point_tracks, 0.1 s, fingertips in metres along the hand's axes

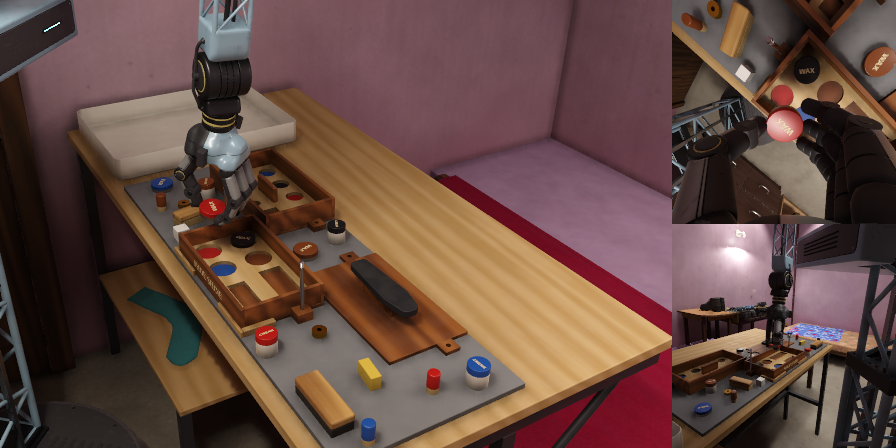R -238 -40 1513, -15 79 60, 92 33 -19, 46, tips 0 -35 176, 30 30 178, 0 35 178, -30 30 178. Camera 891, 2 -86 -51
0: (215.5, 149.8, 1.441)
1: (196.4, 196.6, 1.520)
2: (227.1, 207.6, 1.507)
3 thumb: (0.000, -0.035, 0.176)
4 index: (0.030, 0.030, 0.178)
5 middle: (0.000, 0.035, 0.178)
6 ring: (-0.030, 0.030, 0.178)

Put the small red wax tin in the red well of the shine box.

0: (211.9, 160.0, 1.462)
1: (196.4, 206.6, 1.539)
2: (220.1, 214.7, 1.531)
3 thumb: (0.000, -0.029, 0.175)
5 middle: (0.000, 0.029, 0.177)
